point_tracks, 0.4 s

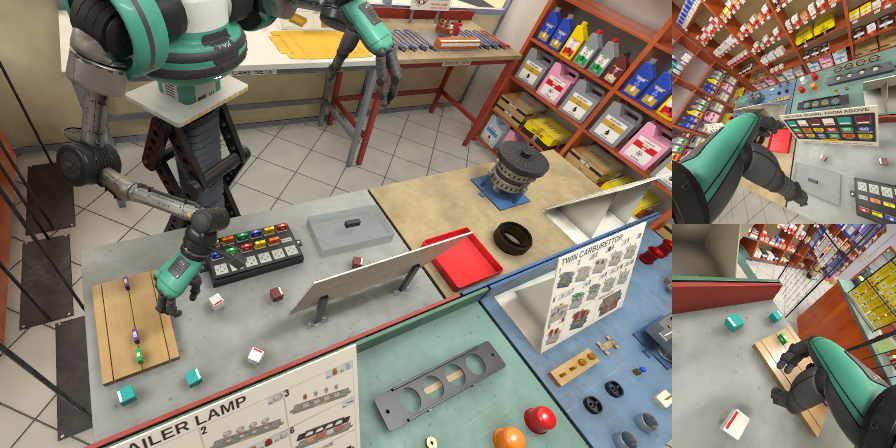R -346 181 813, -19 65 74, -60 52 -61, 29, tips 15 24 124, 24 68 125, 6 69 125, -10 40 66, -21 39 59. L 40 -256 665, -19 65 74, -86 -48 20, 96, tips 15 12 123, 21 -106 124, 4 -106 125, -13 -107 122, -28 -104 102. Base. Camera 871, 19 -65 -74
0: (176.1, 273.6, 0.725)
1: (192.3, 295.3, 0.828)
2: (173.8, 309.5, 0.798)
3: (0.015, 0.024, 0.124)
4: (0.024, 0.068, 0.125)
5: (0.006, 0.069, 0.125)
6: (-0.010, 0.040, 0.066)
7: (-0.021, 0.039, 0.059)
10: (374.0, 16.6, 0.576)
11: (330.1, 73.6, 0.676)
12: (384.1, 98.5, 0.653)
13: (0.015, 0.012, 0.123)
14: (0.021, -0.106, 0.124)
15: (0.004, -0.106, 0.125)
16: (-0.013, -0.107, 0.122)
17: (-0.028, -0.104, 0.102)
base: (0.000, 0.000, 0.000)

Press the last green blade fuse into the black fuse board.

0: (127.8, 310.6, 0.662)
1: (153.6, 332.4, 0.762)
2: (127.9, 341.9, 0.740)
6: (-0.010, 0.040, 0.065)
10: (374.1, 16.5, 0.576)
11: (330.1, 73.6, 0.676)
12: (384.2, 98.5, 0.653)
